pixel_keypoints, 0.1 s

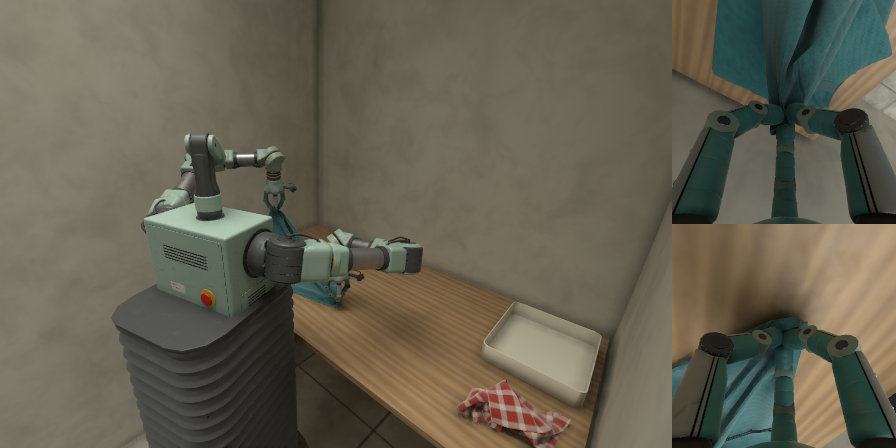R 6 285 1209, -2 93 36, -82 19 -54, 0, tips 0 -10 143, 6 3 142, -7 4 142. L -271 -66 1403, -6 86 51, 25 51 -82, 2, tips 0 11 144, 7 -5 142, -8 -3 143. Base. Camera 1531, 2 -93 -36

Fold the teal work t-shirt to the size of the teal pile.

R501567500504605503496610496t500518489i478487481m522487482 L438440500439479496439474504t500480487i477514481m524513481 B500500500
